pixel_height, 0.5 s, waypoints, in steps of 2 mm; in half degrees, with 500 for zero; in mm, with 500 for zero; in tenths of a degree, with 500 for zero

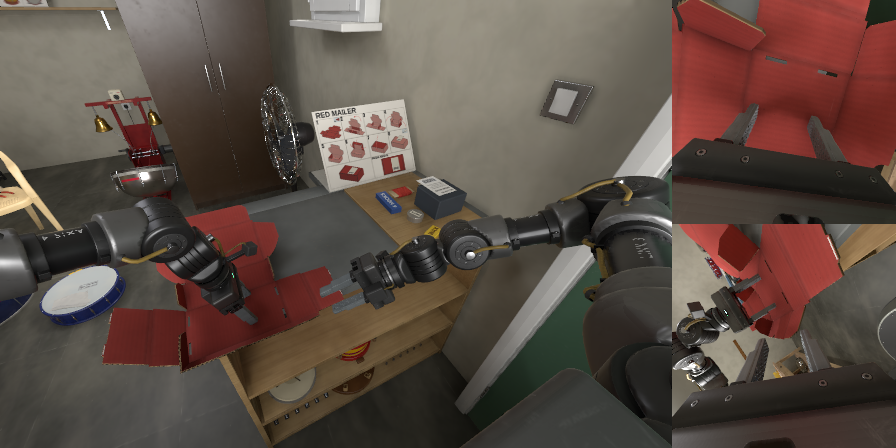R -9 482 356, -88 45 -15, 46 88 -10, 46. L -206 541 383, 28 95 13, 43 0 -91, 70. Base. Camera 1418, 0 62 79, 100 0 0

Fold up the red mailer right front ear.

R326333436427540496503 L248307434500500500500 B500500500
